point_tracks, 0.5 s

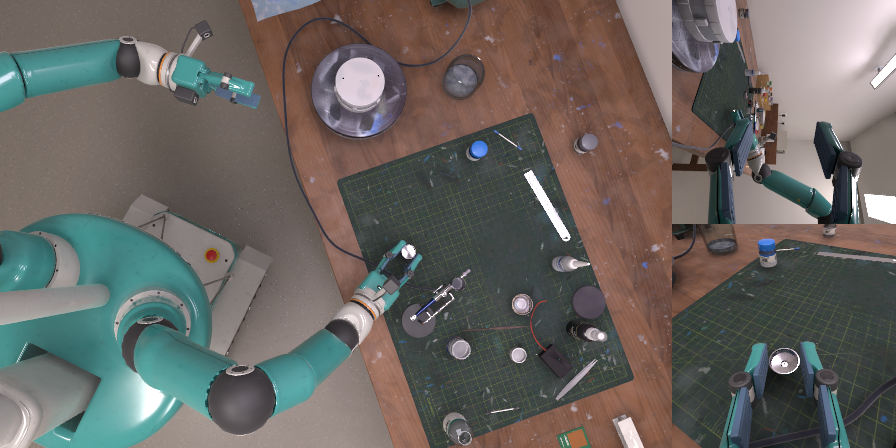R 147 64 1107, 60 -66 45, 75 66 -5, 31. L -157 -235 968, 95 30 -2, 0 -7 -100, 59. Camera 1149, 0 -7 -100
0: (372.6, 295.3, 1.054)
1: (396.4, 245.7, 1.109)
2: (415.0, 261.9, 1.106)
10: (186.1, 74.4, 0.971)
11: (245.0, 86.6, 0.929)
12: (252.1, 100.3, 1.008)

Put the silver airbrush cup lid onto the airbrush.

0: (398.7, 244.2, 1.030)
1: (412.0, 202.1, 1.108)
2: (420.5, 206.6, 1.107)
10: (186.6, 74.4, 0.972)
11: (245.5, 86.5, 0.930)
12: (252.5, 100.3, 1.008)
